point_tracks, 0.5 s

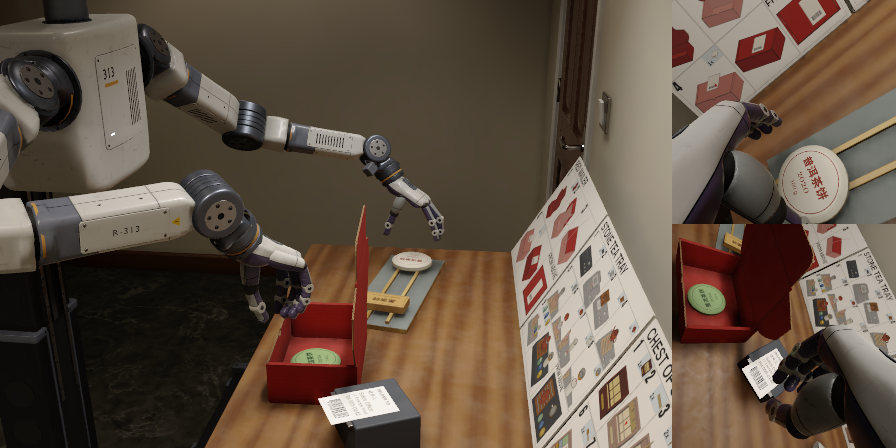R -94 126 1129, 2 94 35, 70 -26 66, 16, tips 15 31 124, 21 62 125, 4 62 125, -12 63 122, -28 65 109. L 185 25 1879, -1 97 25, -95 -9 31, 96, tips 16 15 122, 21 -109 122, 4 -110 123, -13 -110 120, -29 -108 100. Base. Camera 786, -2 -94 -35
0: (266.3, 232.5, 1.087)
1: (261.4, 313.2, 1.117)
2: (279.9, 305.0, 1.141)
3: (0.015, 0.031, 0.124)
4: (0.021, 0.062, 0.125)
5: (0.004, 0.062, 0.125)
6: (-0.012, 0.063, 0.122)
7: (-0.028, 0.065, 0.109)
10: (412.9, 184.9, 1.849)
11: (388.0, 230.8, 1.897)
12: (434.5, 235.5, 1.861)
13: (0.016, 0.015, 0.122)
14: (0.021, -0.109, 0.122)
15: (0.004, -0.110, 0.123)
16: (-0.013, -0.110, 0.120)
17: (-0.029, -0.108, 0.100)
base: (0.000, 0.000, 0.000)

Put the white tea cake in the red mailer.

0: (266.1, 232.5, 1.087)
1: (261.2, 313.1, 1.117)
2: (279.6, 305.0, 1.141)
4: (0.021, 0.063, 0.125)
6: (-0.013, 0.063, 0.122)
7: (-0.028, 0.064, 0.109)
10: (412.4, 201.4, 1.864)
11: (387.8, 246.6, 1.913)
12: (433.9, 251.5, 1.877)
13: (0.016, 0.018, 0.120)
14: (0.021, -0.112, 0.121)
15: (0.004, -0.113, 0.122)
16: (-0.013, -0.113, 0.118)
17: (-0.028, -0.111, 0.098)
